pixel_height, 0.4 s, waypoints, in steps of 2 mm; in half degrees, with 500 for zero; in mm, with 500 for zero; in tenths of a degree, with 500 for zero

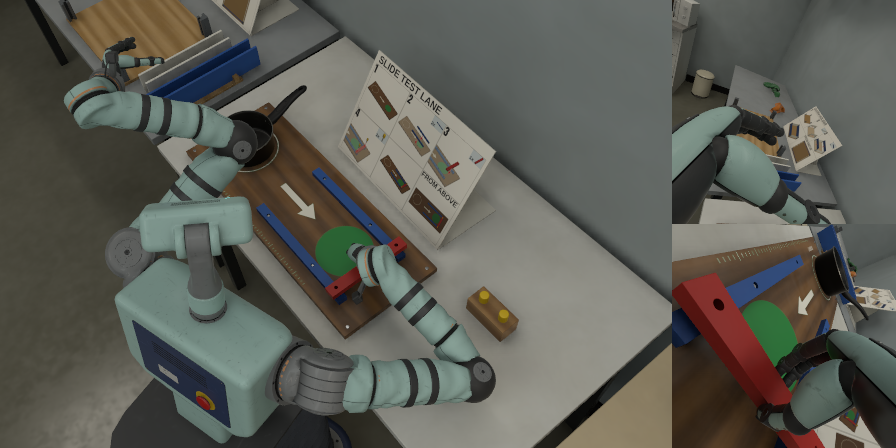R -36 1374 801, 23 96 18, -60 0 80, 26, tips 13 20 104, 20 58 106, 6 59 105. L -453 905 1041, 67 31 67, 72 -8 -69, 81, tips 13 10 103, 18 -89 104, 3 -89 105. Base. Camera 2259, -6 83 56, 100 8 0

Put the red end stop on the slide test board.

R366265442500502500485t501508498i499496499m500496499 L144051677500500500500 B500500500
